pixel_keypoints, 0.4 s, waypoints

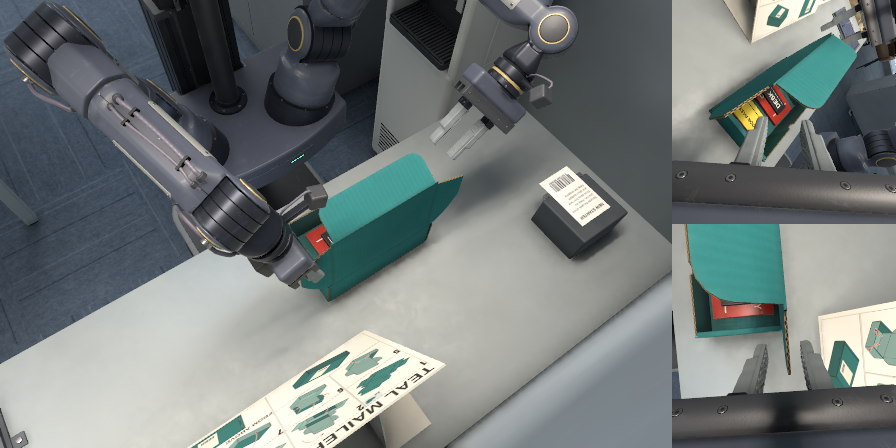R -43 63 812, 36 34 87, 55 68 -49, 34. L 182 -131 859, -64 69 33, -75 -48 -45, 34. Base. Camera 1689, 1 -48 -88

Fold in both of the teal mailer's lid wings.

R436524501463541501481578501 L668297464607371517632401483 B500500500
